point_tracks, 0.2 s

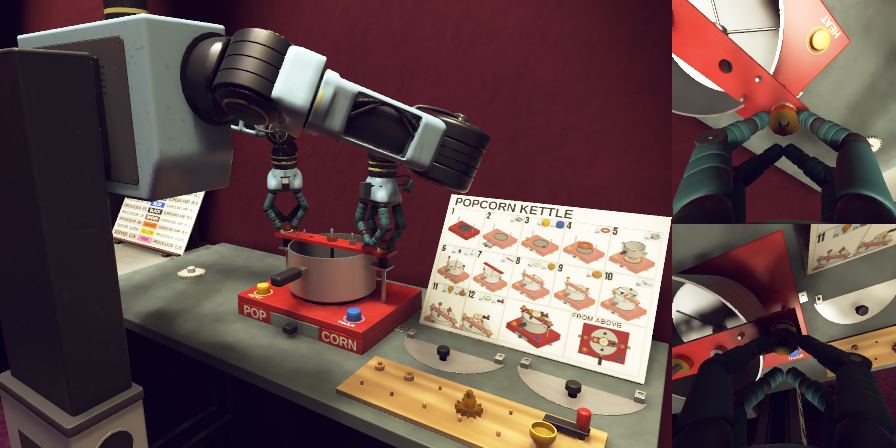R 85 35 1015, -6 98 20, 61 19 -77, 27, tips 18 -21 131, 19 22 132, -19 9 128, -19 -8 128. L -121 -8 1194, 0 94 33, -99 3 -10, 25, tips 20 20 131, 19 -21 131, -19 -7 126, -19 7 127. Base. Camera 1301, -1 -97 -25
0: (380.6, 182.0, 0.992)
1: (368.6, 237.2, 1.033)
2: (383.9, 242.2, 0.997)
3: (0.018, -0.021, 0.131)
4: (0.019, 0.022, 0.132)
5: (-0.019, 0.009, 0.128)
6: (-0.019, -0.008, 0.128)
10: (283.8, 171.7, 1.155)
11: (276.1, 220.2, 1.192)
12: (294.7, 219.6, 1.196)
13: (0.020, 0.020, 0.131)
14: (0.019, -0.021, 0.131)
15: (-0.019, -0.007, 0.126)
16: (-0.019, 0.007, 0.127)
base: (0.000, 0.000, 0.000)

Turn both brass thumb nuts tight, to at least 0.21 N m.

0: (380.9, 182.1, 0.993)
1: (368.1, 236.9, 1.037)
2: (385.2, 242.5, 0.996)
3: (0.018, -0.025, 0.132)
4: (0.019, 0.026, 0.132)
5: (-0.019, 0.013, 0.128)
6: (-0.019, -0.011, 0.128)
10: (284.0, 171.4, 1.157)
11: (275.0, 219.9, 1.194)
12: (296.0, 219.2, 1.200)
13: (0.020, 0.025, 0.131)
14: (0.019, -0.025, 0.131)
15: (-0.019, -0.011, 0.126)
16: (-0.019, 0.011, 0.127)
